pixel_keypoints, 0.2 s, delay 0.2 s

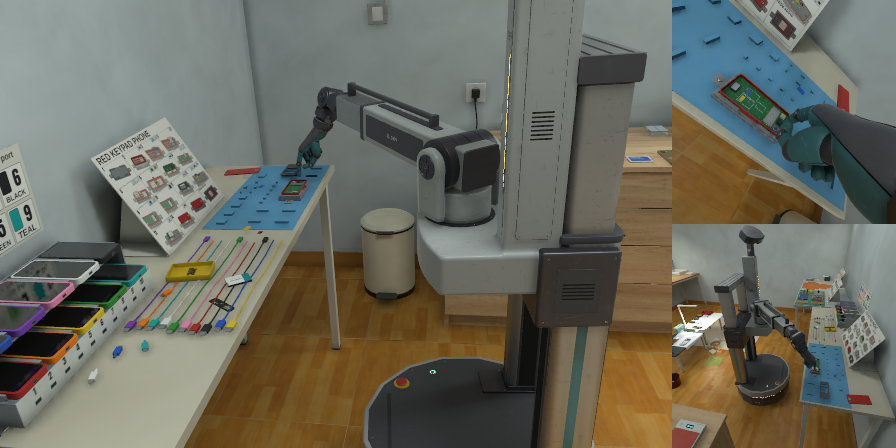R -62 -178 1823, 30 89 35, -94 20 28, 0, tips 33 78 94, 28 107 117, 5 29 74, -8 26 68, -19 28 64. Base. Camera 1405, -7 -91 -40

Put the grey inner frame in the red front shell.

R477367508485419512479420511t500500500i501505498m500500501r500500500l501500500 B500500500
